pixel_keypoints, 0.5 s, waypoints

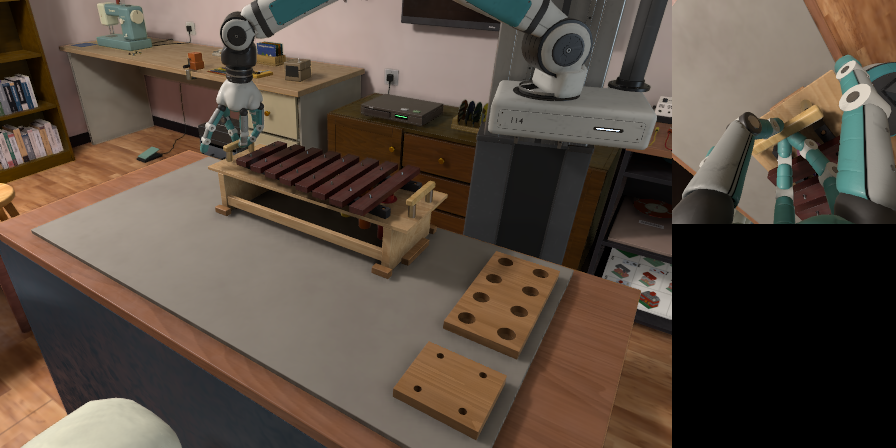R -231 -203 1171, -9 83 56, 82 38 -43, 10, tips 0 -14 146, 89 -29 145, 6 11 145, -6 11 145, -89 -29 145. Base. Camera 571, 0 -87 -50

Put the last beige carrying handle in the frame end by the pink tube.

R400296503400368498407372500t500528480i500500500m492478485r508478484l500500500 B500500500
